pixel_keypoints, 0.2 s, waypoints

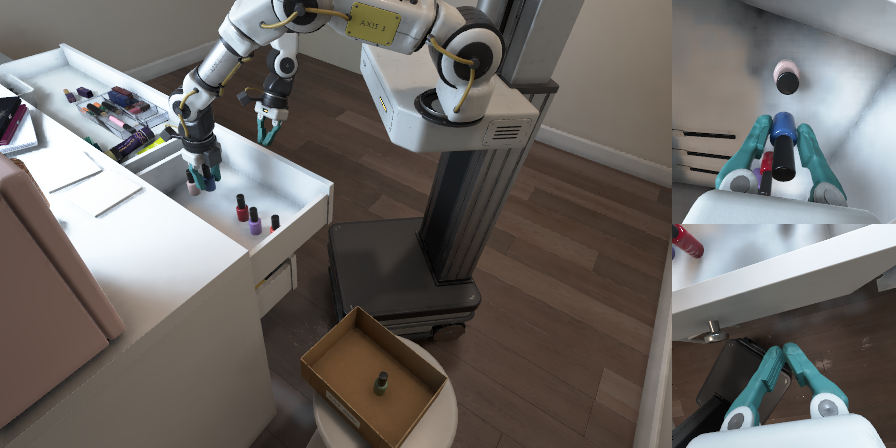R -184 -217 1013, -29 87 39, -80 -45 40, 0. L -295 -104 904, -5 71 71, 60 -54 59, 26. Camera 1252, 4 -71 -71

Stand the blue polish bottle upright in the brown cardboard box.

R439305500 L358339466373408461365414478
